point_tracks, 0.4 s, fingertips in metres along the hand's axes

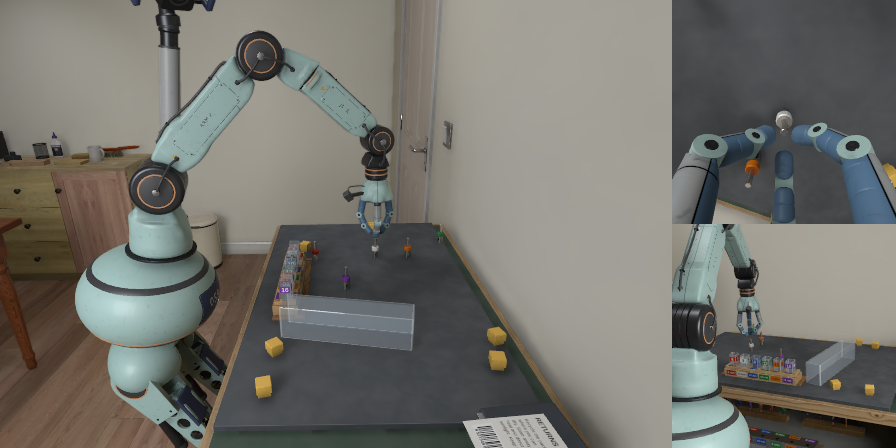R 110 17 1167, 2 93 36, -1 -36 93, 18, tips 0 -17 146, 15 8 146, -15 9 147. Base. Camera 529, -2 -93 -36
0: (375.2, 187.5, 1.124)
1: (375.4, 231.7, 1.149)
2: (374.0, 226.6, 1.185)
3 thumb: (0.000, -0.017, 0.146)
4 index: (0.015, 0.008, 0.146)
5 middle: (-0.015, 0.009, 0.147)
base: (0.000, 0.000, 0.000)

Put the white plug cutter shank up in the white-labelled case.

0: (375.0, 193.0, 1.128)
1: (375.2, 236.8, 1.154)
2: (373.9, 231.6, 1.189)
4 index: (0.015, 0.009, 0.146)
